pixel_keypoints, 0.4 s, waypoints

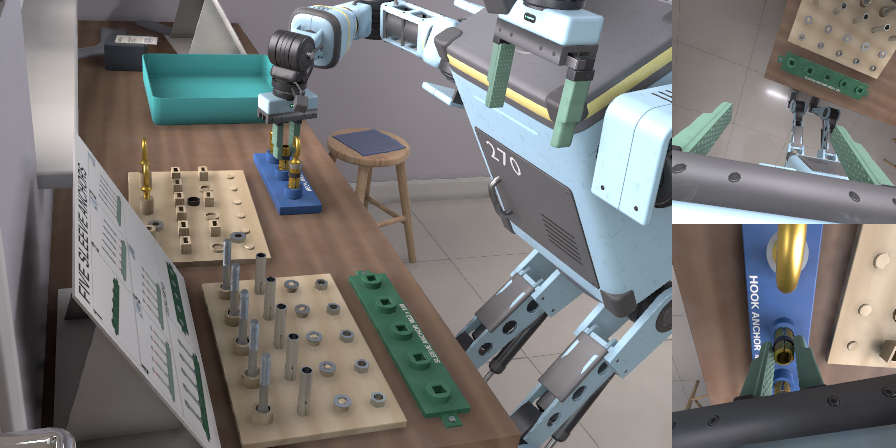R -104 -148 1553, -9 87 48, -85 18 -50, 23. L 210 -119 838, -9 88 47, -41 -46 79, 110. Base. Camera 689, 9 -88 -47

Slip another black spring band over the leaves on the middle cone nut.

R452307500460388502437393499 L713171500 B500500500
